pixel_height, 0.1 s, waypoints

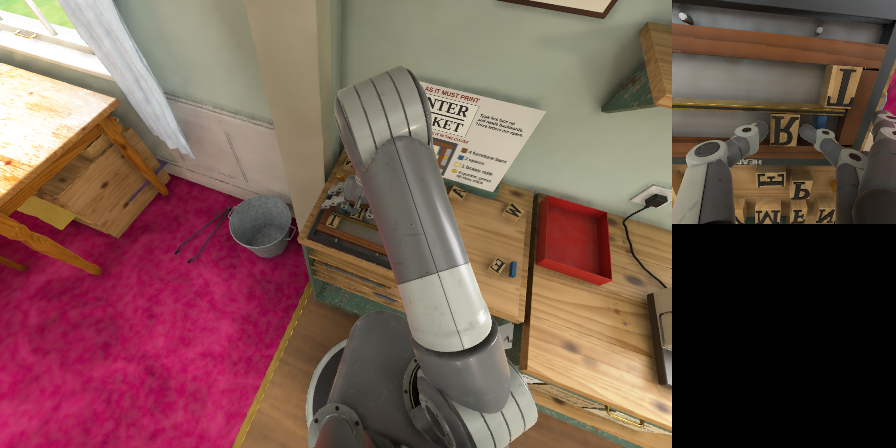R 76 832 527, -5 100 2, -93 -5 36, 42, tips 0 -34 176, 30 115 164, 0 32 178, -30 116 164. Base. Camera 877, 0 87 50, 100 0 0

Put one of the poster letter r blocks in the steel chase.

R358209048503500510502t500499500i500508493m500501500r500508494 B500500500
